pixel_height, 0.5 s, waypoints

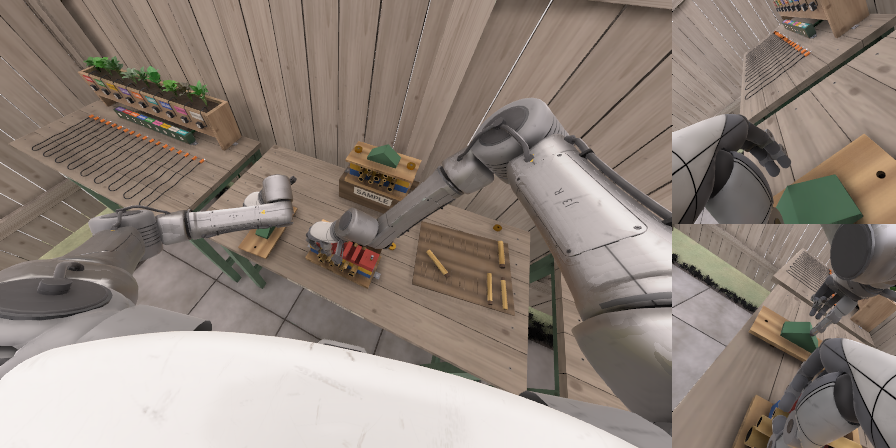R -51 669 342, -1 100 -3, -85 0 53, 0, tips 18 40 123, 19 61 124, 7 49 67, -11 46 60. L -267 676 492, -4 100 1, 93 4 -38, 63, tips 12 -11 134, 25 -91 135, 7 -90 136, -11 -43 71. Base. Camera 770, 0 83 55, 100 0 0

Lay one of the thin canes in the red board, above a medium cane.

R320248099500500500502t500498500i500503501m500500500r500499501 L263214094500500500501t500500500m500499500r500500500 B500500500
